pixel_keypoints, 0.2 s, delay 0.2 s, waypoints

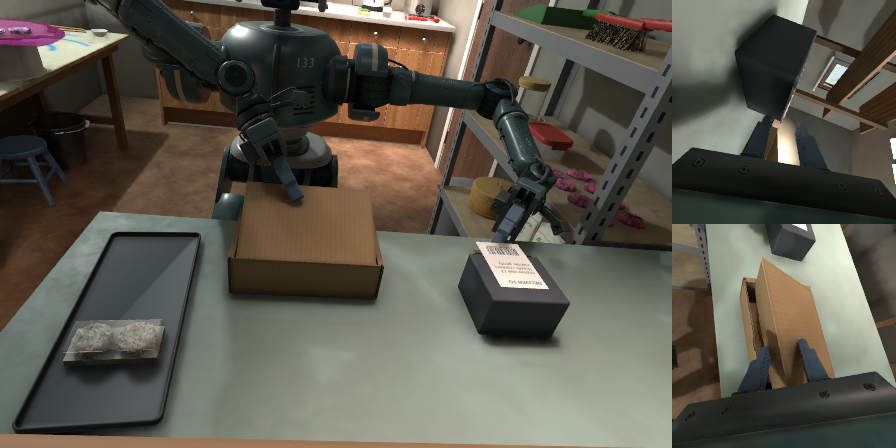R -68 -50 697, 47 88 4, 9 0 -100, 40. L 284 24 715, -59 52 -61, 11 -70 -70, 34. Base. Camera 463, 11 -83 -55

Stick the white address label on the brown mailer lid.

R424366497458458529458462500 L685473487670513489659539481 B500500500
